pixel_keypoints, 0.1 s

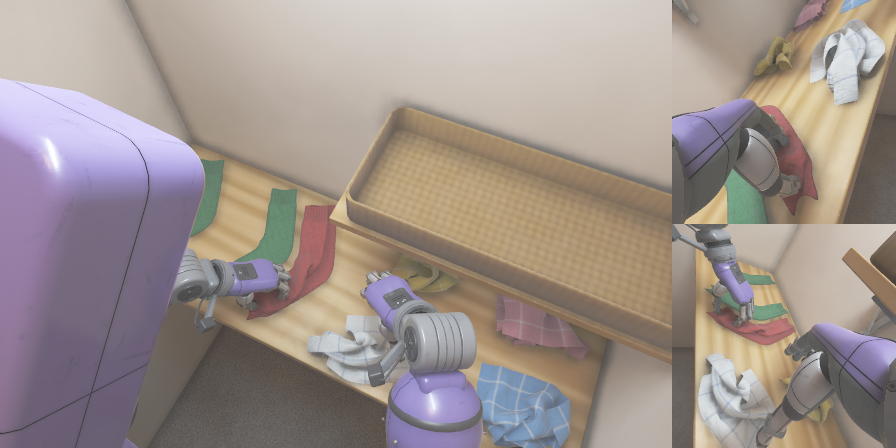R 76 158 809, 5 49 87, -40 -79 47, 96, tips 15 -12 123, 21 106 124, 4 107 125, -13 107 122. L -137 148 988, 5 49 87, -90 40 -17, 44, tips 14 -18 124, 21 -76 126, 4 -77 125, -12 -77 122. Base. Camera 1748, -5 -49 -87

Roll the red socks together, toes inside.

Rt500500500i500500500m500500500r500500500 L415569484410619485444595486t500503500i500499500m500498500r500499500 B500500500
